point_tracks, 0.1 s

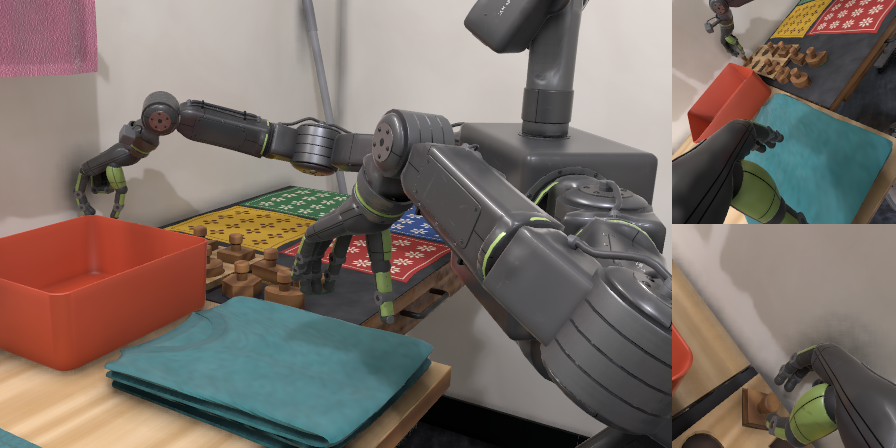R -439 -24 1346, -10 95 29, -98 -13 11, 33, tips 15 23 125, 24 71 125, 7 71 125, -10 40 66, -21 39 60. L 21 85 840, -2 96 27, 60 23 -77, 96, tips 15 12 123, 21 -106 124, 4 -106 125, -13 -107 122, -28 -104 102. Base. Camera 1201, 2 -96 -27
0: (101.0, 147.5, 1.312)
1: (114.3, 212.2, 1.343)
2: (87.4, 208.5, 1.349)
3: (0.015, 0.023, 0.125)
4: (0.024, 0.071, 0.125)
5: (0.007, 0.071, 0.125)
6: (-0.010, 0.040, 0.066)
7: (-0.021, 0.039, 0.060)
10: (355.6, 196.1, 0.807)
11: (385.1, 311.9, 0.795)
12: (323.8, 281.4, 0.884)
13: (0.015, 0.012, 0.123)
14: (0.021, -0.106, 0.124)
15: (0.004, -0.106, 0.125)
16: (-0.013, -0.107, 0.122)
17: (-0.028, -0.104, 0.102)
base: (0.000, 0.000, 0.000)

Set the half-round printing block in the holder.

0: (103.0, 140.9, 1.305)
1: (116.4, 206.1, 1.337)
2: (89.3, 202.4, 1.343)
3: (0.015, 0.022, 0.125)
7: (-0.021, 0.040, 0.059)
10: (355.6, 196.1, 0.807)
11: (385.0, 311.9, 0.795)
12: (323.8, 281.3, 0.884)
base: (0.000, 0.000, 0.001)
